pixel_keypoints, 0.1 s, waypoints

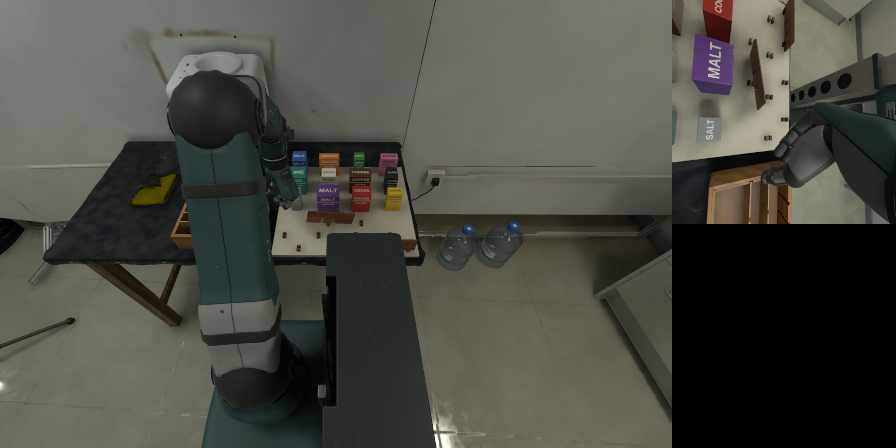R -166 -71 842, -45 37 82, 62 79 -2, 16, tips 15 11 125, 20 41 114, 5 42 113. Base. Head -90 52. Camera 1533, 0 -61 -79

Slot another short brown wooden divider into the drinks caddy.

R470437487455454499462475493t500499500i500500500m500499500 B500500500 E501500
